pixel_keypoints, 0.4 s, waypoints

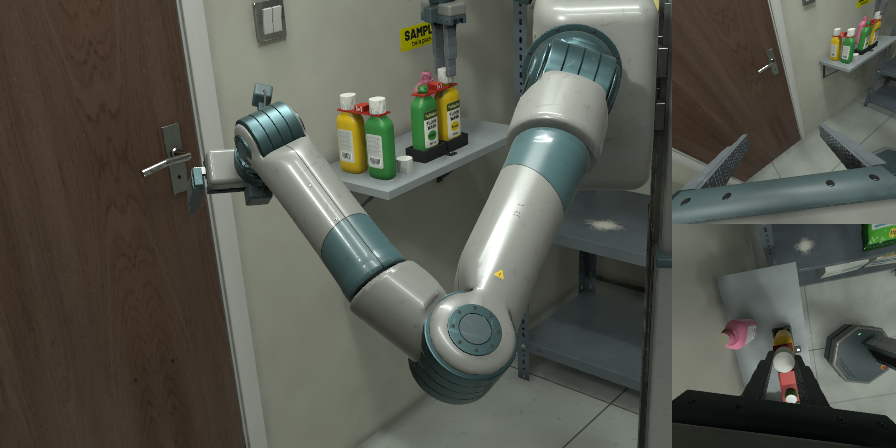R 270 -380 2138, 9 92 38, 45 30 -84, 37. L -142 -35 1287, -24 27 93, 96 -9 28, 128. Base. Camera 682, -9 -92 -38

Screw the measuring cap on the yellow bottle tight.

R605196500605266503610274496 L416425500452458500354469500 B500500500
